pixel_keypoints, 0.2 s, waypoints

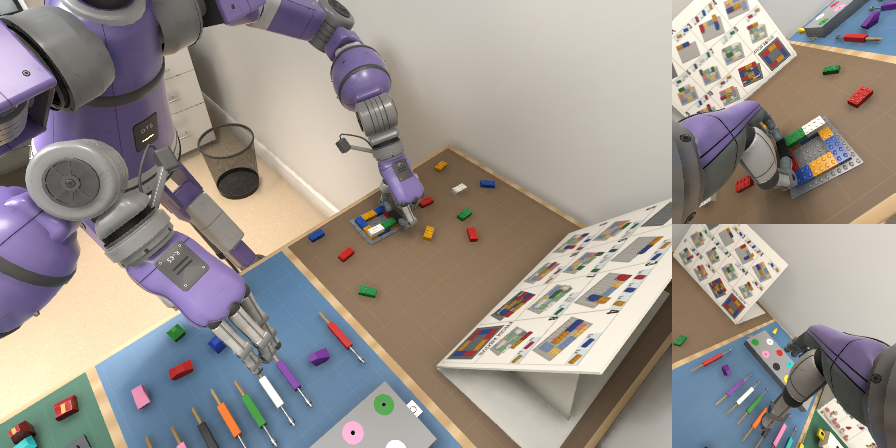R -124 116 478, 4 66 75, 85 37 -37, 96, tips 15 -12 123, 21 106 124, 4 106 125, -13 107 122. L 129 -12 866, 3 66 75, -54 -62 57, 16, tips 17 -25 107, 17 -67 108, 7 -45 63, -10 -43 56. Base. Camera 655, -4 -66 -75

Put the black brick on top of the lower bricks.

R367555500 L564426497556485492562493502t500494497i501509496m500500500r500500500 B500500500
